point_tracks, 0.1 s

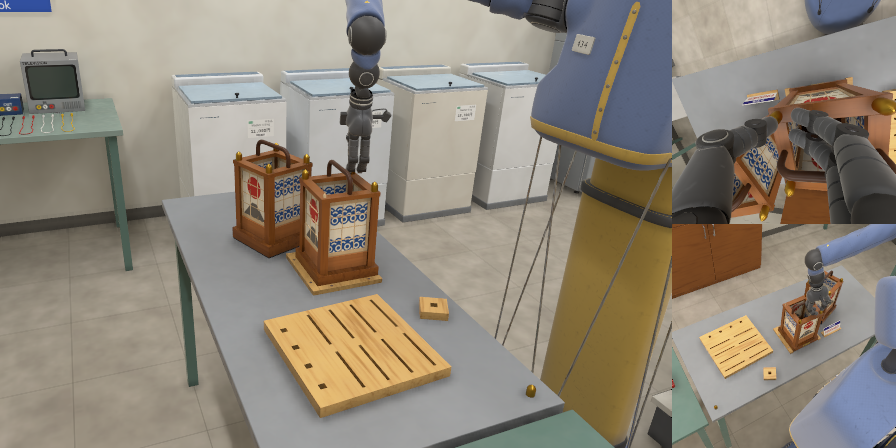R 50 -168 1613, -8 78 62, 13 62 -77, 15, tips 0 -20 176, 15 18 178, -15 18 178. Base. Camera 1620, 4 -91 -42
0: (357.4, 123.3, 1.539)
1: (352.0, 158.4, 1.627)
2: (354.0, 165.4, 1.600)
3: (0.000, -0.020, 0.176)
4: (0.015, 0.018, 0.178)
5: (-0.015, 0.018, 0.178)
base: (0.000, 0.000, 0.000)

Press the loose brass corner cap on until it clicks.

0: (357.3, 120.3, 1.539)
1: (352.0, 155.7, 1.627)
2: (354.3, 163.3, 1.596)
3: (0.000, -0.024, 0.179)
4: (0.015, 0.021, 0.178)
5: (-0.015, 0.021, 0.178)
base: (0.000, 0.000, -0.001)
